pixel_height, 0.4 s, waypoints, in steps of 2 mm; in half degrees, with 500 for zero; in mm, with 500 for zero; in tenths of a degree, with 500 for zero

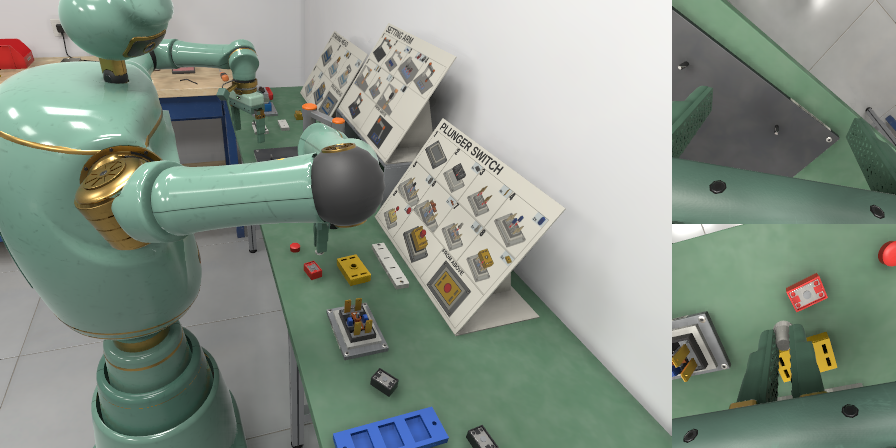R -9 535 725, -1 100 1, -28 -1 96, 11. L -233 511 1227, 1 100 0, -69 1 73, 110. Base. Camera 1537, 2 56 83, 100 -4 0

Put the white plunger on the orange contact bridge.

R349278500499500500489 L248131513500500500500 B500500500
